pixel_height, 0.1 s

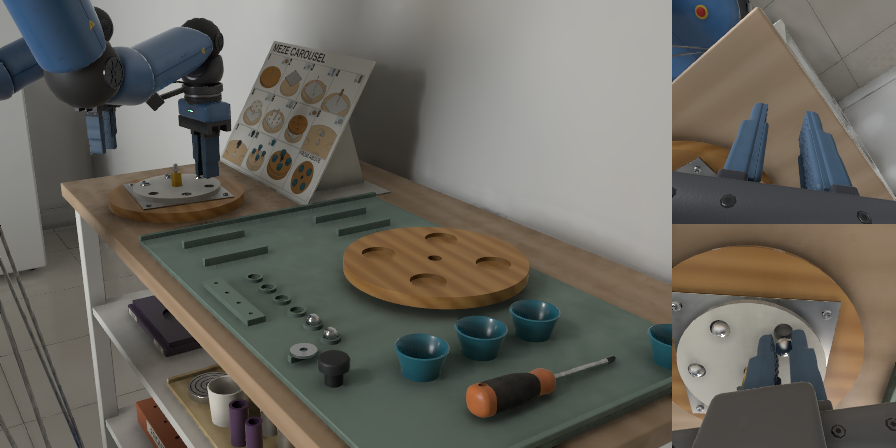R -228 365 1309, 0 100 0, 66 0 -75, 14. L -453 357 1454, -1 100 0, 27 0 96, 29. Base. Camera 429, 0 34 94, 100 0 0

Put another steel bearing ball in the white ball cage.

R208174053500500500486 L103144072 B500500500
